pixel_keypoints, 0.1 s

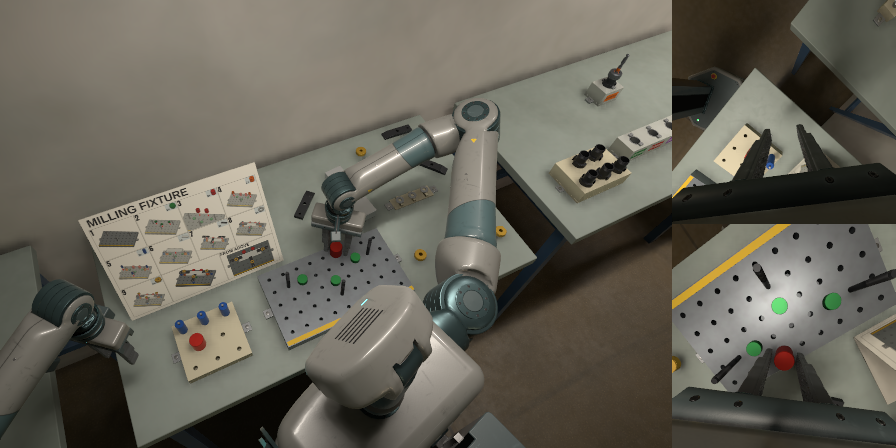R 1 67 1256, -3 55 84, -97 -22 10, 43. L -462 278 970, -4 55 83, -97 -22 10, 47. Base. Camera 1136, 4 -55 -83

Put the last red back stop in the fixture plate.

R502490481513531482487523483 L292649528296674525325684526 B500500500
